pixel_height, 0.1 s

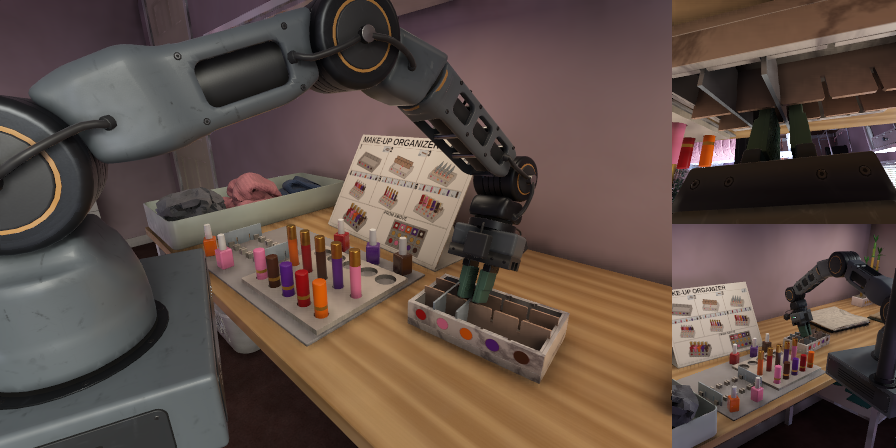R 206 295 482, -30 91 -30, 71 0 -71, 14. Base. Camera 358, -2 33 94, 100 5 0

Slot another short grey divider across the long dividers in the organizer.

R473288070500500500500 B500500500
